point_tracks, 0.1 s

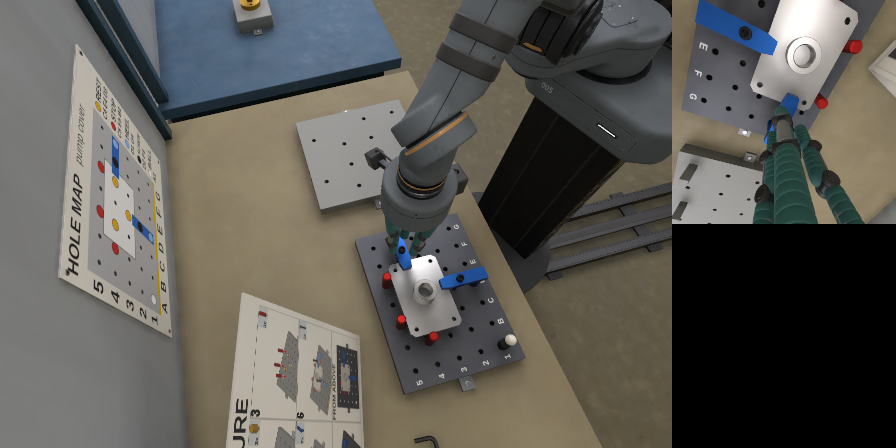R 121 34 705, 4 47 88, -15 87 -46, 26. Base. Camera 1606, -4 -47 -88
0: (411.8, 208.1, 0.599)
1: (404.0, 230.8, 0.716)
2: (402.1, 254.1, 0.695)
base: (0.000, 0.000, 0.000)

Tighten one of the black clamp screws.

0: (411.3, 207.8, 0.601)
1: (403.6, 230.5, 0.717)
2: (401.6, 253.7, 0.696)
